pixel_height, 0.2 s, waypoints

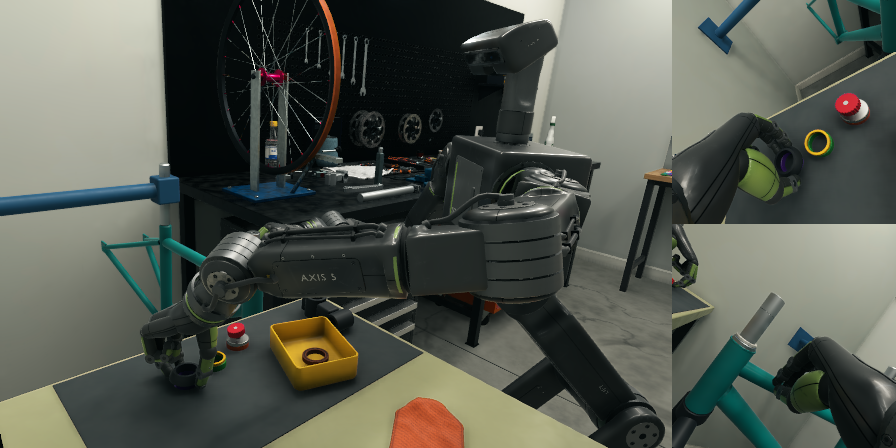R -156 397 982, -61 70 -38, -60 -72 -36, 0, tips 14 41 124, 21 51 126, 4 50 125, -12 51 122, -28 53 109. L -185 395 559, -2 100 2, 84 3 -54, 36, tips 16 -21 124, 24 -73 125, 4 -72 125, -10 -40 62, -21 -39 56. Base. Camera 414, 2 28 96, 100 -6 0

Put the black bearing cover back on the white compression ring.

R256262018500500500500t500502499i499497499m500499500r500500500l500501500 L186368023500500500485t504460484i497523494m501521492r500500496l500500498 B500500500
